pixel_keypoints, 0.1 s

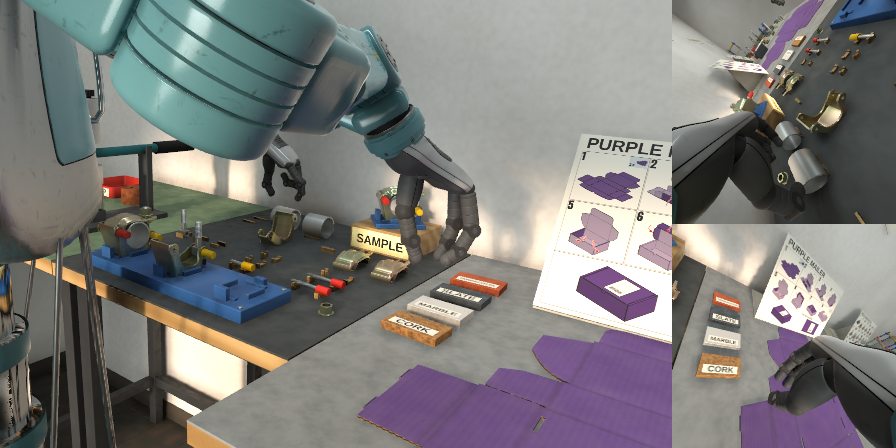R 108 32 648, -6 96 26, 97 -1 26, 17, tips 15 31 124, 21 63 126, 4 63 125. L -112 -60 1232, 5 92 38, -81 -18 55, 39, tips 15 -9 116, 15 -84 117, 6 -44 74. Base. Camera 335, 6 -97 -25

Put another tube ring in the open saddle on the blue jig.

R603384500575540499609539501t500499500i500501500 L443377499438454500459461500t500500500i500500500m500500500 B500500500
